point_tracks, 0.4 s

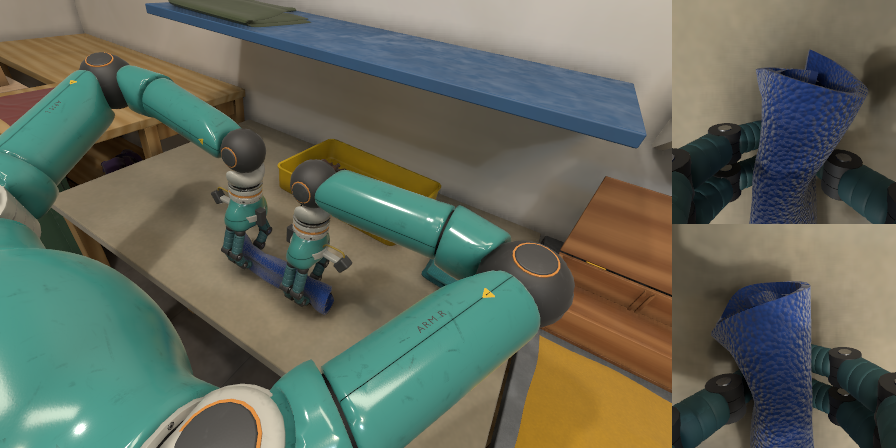R -57 126 652, -11 79 60, -55 45 -70, 17, tips 0 -19 144, 12 15 146, -12 15 146. L -178 65 706, -11 79 60, 55 -45 70, 16, tips 0 19 144, 12 -14 146, -12 -14 146. Base. Camera 1342, 10 -77 -62
0: (308.8, 241.4, 0.580)
1: (310.9, 283.8, 0.665)
2: (298.7, 295.4, 0.639)
3: (0.000, -0.019, 0.144)
4: (0.012, 0.015, 0.146)
5: (-0.012, 0.015, 0.146)
10: (245.8, 206.9, 0.634)
11: (254.7, 250.3, 0.719)
12: (242.0, 259.4, 0.693)
13: (0.000, 0.019, 0.144)
14: (0.012, -0.014, 0.146)
15: (-0.012, -0.014, 0.146)
base: (0.000, 0.000, 0.000)

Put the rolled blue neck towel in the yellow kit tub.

0: (315.4, 215.7, 0.569)
1: (321.6, 256.9, 0.662)
2: (310.0, 268.8, 0.640)
3: (0.000, -0.019, 0.145)
4: (0.012, 0.014, 0.146)
5: (-0.012, 0.014, 0.146)
10: (251.7, 182.2, 0.626)
11: (265.2, 224.8, 0.719)
12: (252.6, 234.7, 0.696)
13: (0.000, 0.021, 0.145)
14: (0.012, -0.012, 0.145)
15: (-0.012, -0.013, 0.146)
